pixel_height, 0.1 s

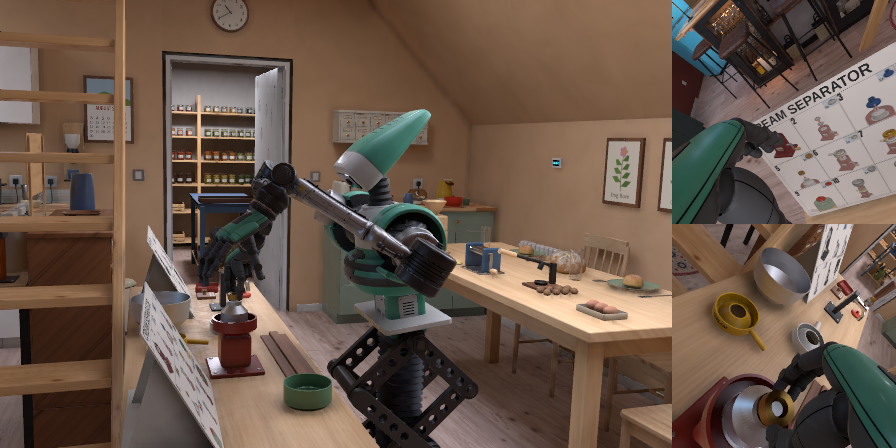R -253 395 1642, 0 100 -2, -50 2 86, 29, tips 12 26 124, 23 70 125, 5 69 124, -10 43 56, -22 41 51. L -199 269 1256, 0 100 0, 89 0 45, 96, tips 15 12 123, 21 -106 124, 4 -106 125, -13 -107 122, -28 -104 102. Base. Camera 598, 0 12 99, 100 -2 0

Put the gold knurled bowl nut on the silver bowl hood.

R234293204500545498485t510518495i499488497m500492497r500500500l501499501 L231276329500500500500 B500500500
